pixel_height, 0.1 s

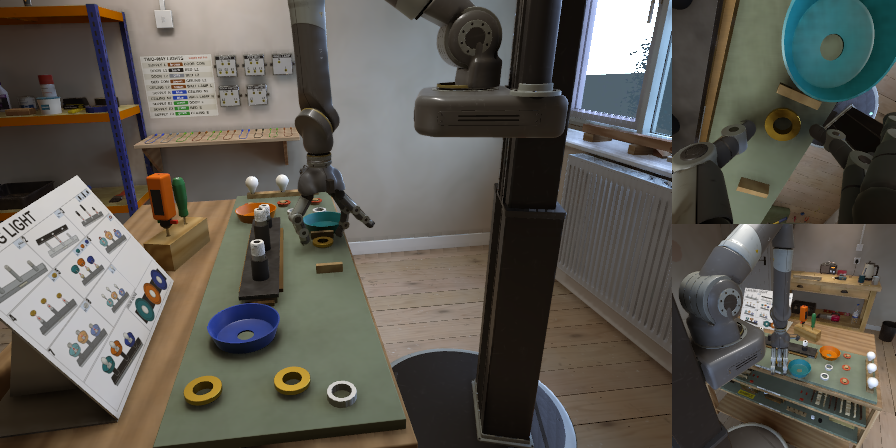R -47 421 1055, 1 100 0, 89 -1 45, 73, tips 0 -51 176, 30 124 157, 0 46 178, -30 122 160. Base. Camera 476, -1 35 94, 100 3 0

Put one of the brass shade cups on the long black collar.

R322236042500500500479t500511500i500499501m500488500r500503497 B500500500
